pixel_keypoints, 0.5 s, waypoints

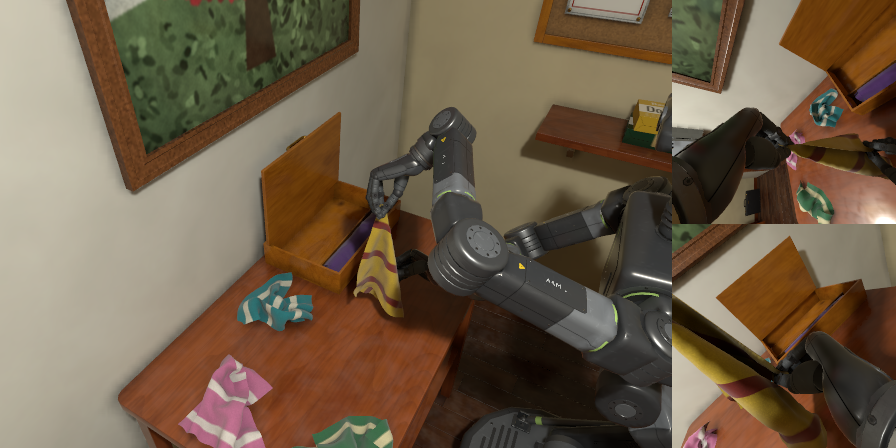R 125 119 1209, -95 32 5, -17 -61 77, 0, tips 15 40 126, 21 52 126, 4 48 126, -12 47 122, -28 49 109. L 100 -26 1051, -17 94 28, 94 25 -25, 0, tips 14 -47 123, 24 -50 126, 4 -49 125, -12 -47 122, -28 -49 109. Camera 982, 0 -78 -62

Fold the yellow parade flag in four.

R596548500t502526489i498486494m501493496r500500500l500500500 L557398500550482500541478500t504482491i496514494m501506497r500500500l500500500
